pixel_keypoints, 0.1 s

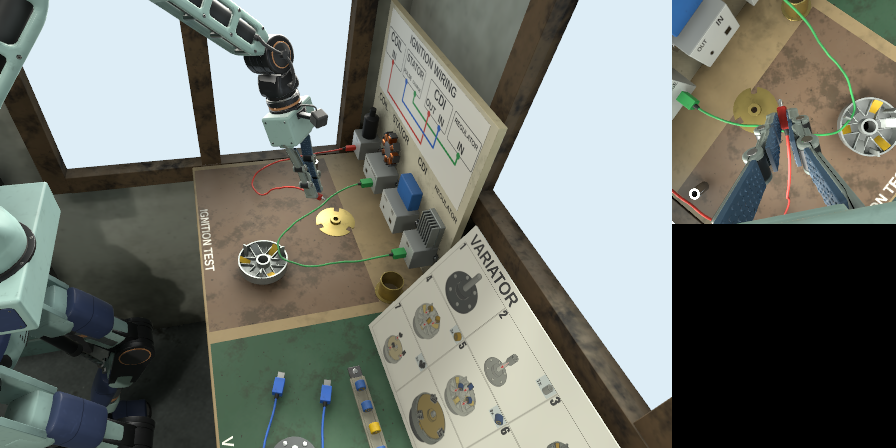R -49 -79 968, 24 78 58, -40 63 -67, 11. Base. Camera 796, 9 -69 -72

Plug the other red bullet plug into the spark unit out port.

R473374500492442503489450510 B500500500
